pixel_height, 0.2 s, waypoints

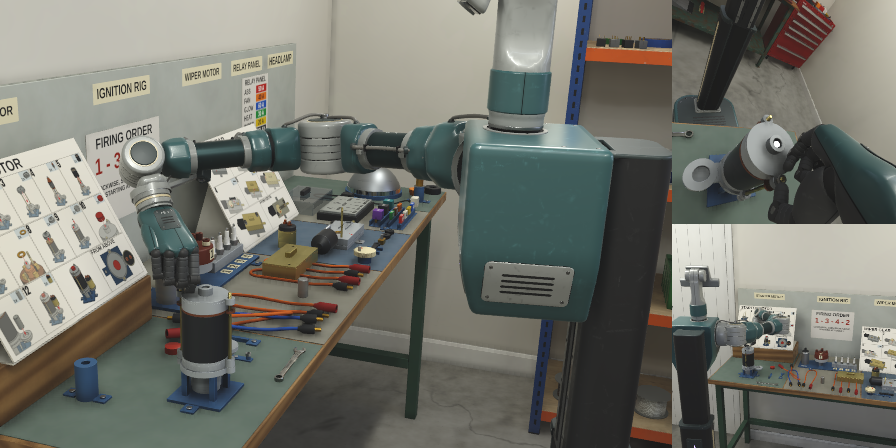R -235 479 1205, 0 100 0, 59 0 -81, 7, tips 17 31 106, 18 62 108, 7 43 74, -10 41 66, -22 39 59. Base. Camera 656, 1 28 96, 100 -4 0

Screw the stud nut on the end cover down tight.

R179291177500500500493t500505500i501495500m500500500r500500500l500500500 B500500500
